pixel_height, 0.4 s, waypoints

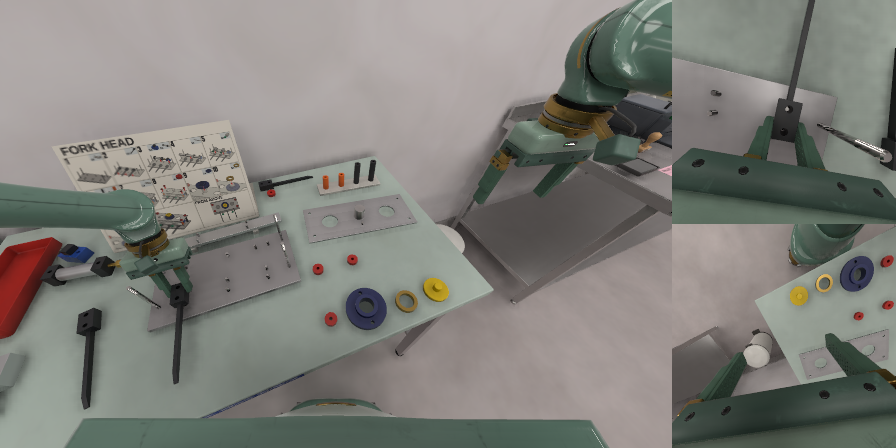R 315 264 306, 0 100 0, -99 0 -14, 110. L -377 507 237, 10 95 -30, -93 -2 -35, 30. Base. Head 0 49. Camera 556, 0 75 66, 100 0 0

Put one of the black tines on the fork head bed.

R512191293 L181290036499500500470
